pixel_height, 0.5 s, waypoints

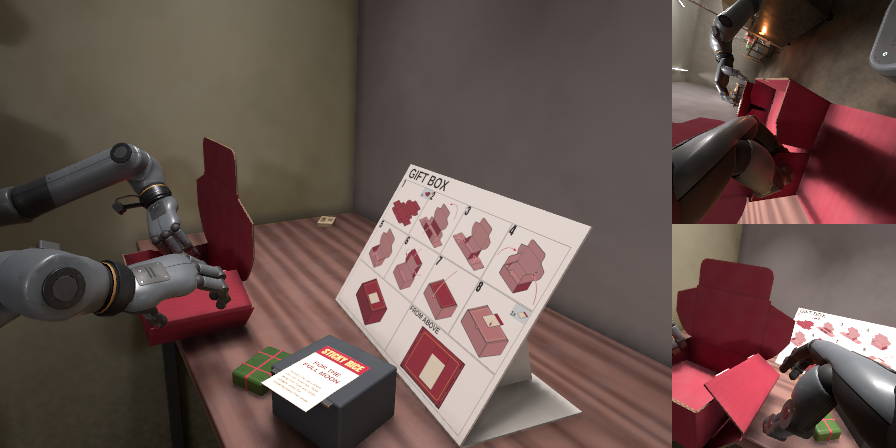R -215 324 650, 8 80 59, 79 -41 45, 64, tips 17 6 124, 27 87 125, 6 87 124, -16 88 121. L -315 385 967, 48 87 10, -22 0 98, 0, tips 15 -39 122, 24 -54 126, 6 -51 124, -13 -47 121. Base. Camera 429, 0 29 96, 100 -2 0

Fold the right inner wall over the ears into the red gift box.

R203327059526509508501t500500500i500499500m500500500r500500500 L184262041500500500500t501477490i498519492m500506497r500503499 B500500500
